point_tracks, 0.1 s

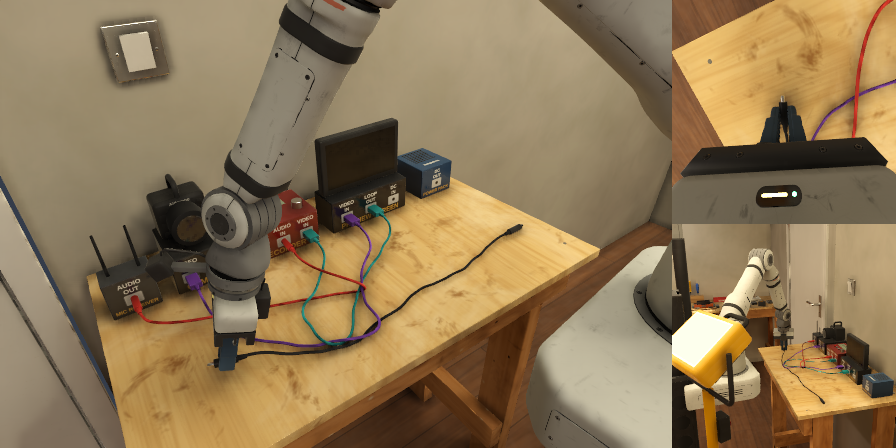R -148 180 598, -19 86 47, -27 -50 82, 10. Base. Camera 500, -6 -84 -53
0: (233.4, 284.6, 0.542)
1: (226.5, 363.6, 0.586)
2: (225.1, 346.9, 0.611)
base: (0.000, 0.000, 0.000)

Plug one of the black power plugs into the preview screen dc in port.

0: (240.4, 267.1, 0.519)
1: (230.8, 343.9, 0.572)
2: (233.4, 332.3, 0.589)
